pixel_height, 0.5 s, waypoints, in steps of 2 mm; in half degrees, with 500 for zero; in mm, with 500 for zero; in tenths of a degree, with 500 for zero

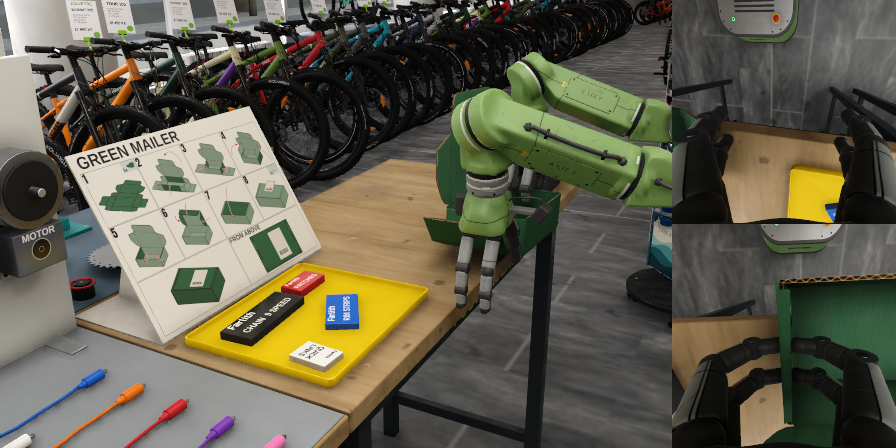R 366 458 1385, -1 100 0, -54 0 -84, 5, tips 19 -7 130, 18 13 130, -18 14 129, -18 -7 130. L 220 452 1006, 8 99 14, -50 17 -85, 126, tips 19 72 147, 18 -71 147, -18 -70 147, -18 71 147. Base. Camera 1341, -1 34 94, 100 4 0

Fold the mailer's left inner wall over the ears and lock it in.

R522203439500500499495t500511492i500480488m500480488r500522483 L477215476486501508428t500470503i500544503m500543502r500457503 B500500500
